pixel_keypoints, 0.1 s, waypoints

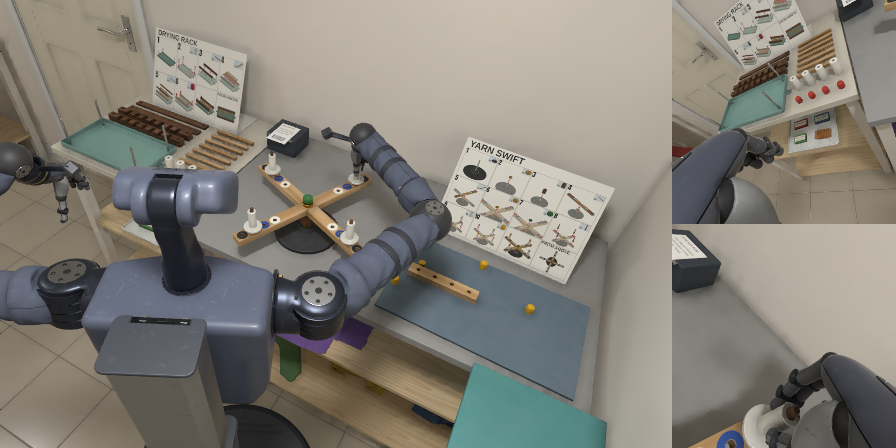R 66 -167 1402, -8 69 72, 24 -69 68, 14, tips 15 32 124, 24 61 125, 6 61 125, -10 43 56, -22 42 51. L -630 -55 1102, -7 72 69, -1 69 -72, 96, tips 15 12 123, 21 -106 124, 4 -106 125, -13 -107 122, -28 -104 102. Base. Camera 1009, 7 -72 -69

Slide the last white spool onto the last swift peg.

R525369500519423497522411502t500494500i500506500m500506500r500499500l501500500 L222404500 B500500500
